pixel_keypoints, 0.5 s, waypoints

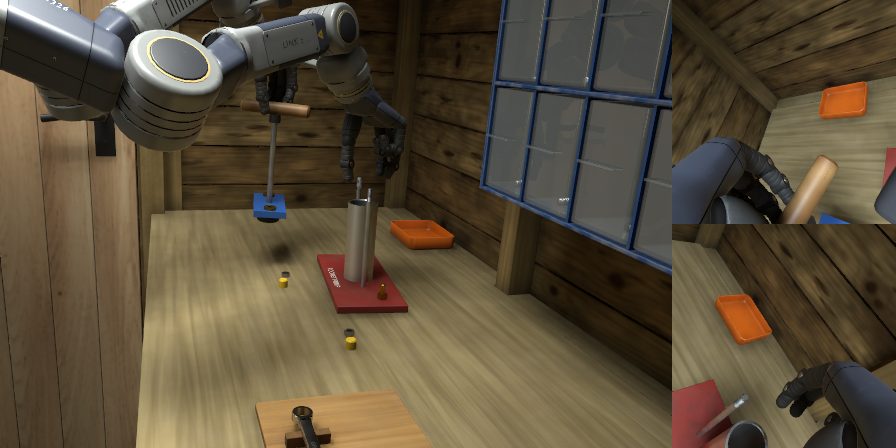R 50 -84 960, -5 96 27, 73 -14 67, 65, tips 15 7 124, 24 86 125, 6 87 125, -10 40 67, -22 39 60. L -106 -203 1036, -5 96 27, -58 19 -79, 19, tips 15 -25 124, 21 -65 124, 3 -53 126, -13 -54 122, -28 -57 109. Base. Camera 377, 5 -96 -27

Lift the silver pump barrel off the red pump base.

R535306509513423511547416508t500500500m500500500r500500500l500501500 L440214499433323505442321493t500488497i500502500m502511495r500500500l500500500 B500500500
